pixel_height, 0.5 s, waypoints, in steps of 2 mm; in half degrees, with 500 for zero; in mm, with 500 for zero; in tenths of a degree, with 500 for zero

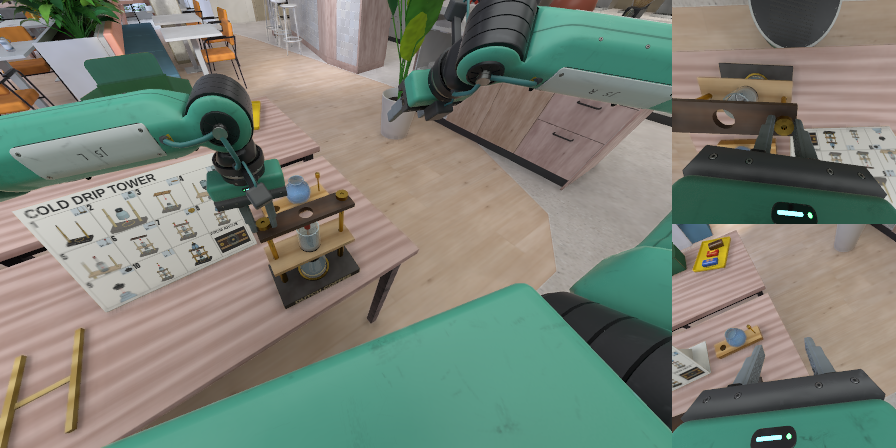R 152 215 488, -19 71 68, 96 0 27, 60. L -142 333 282, -1 100 0, -94 -1 -35, 27. Base. Camera 1361, 0 77 64, 100 0 0

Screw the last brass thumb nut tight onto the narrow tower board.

R407112574 L263222514499624500496 B500500500
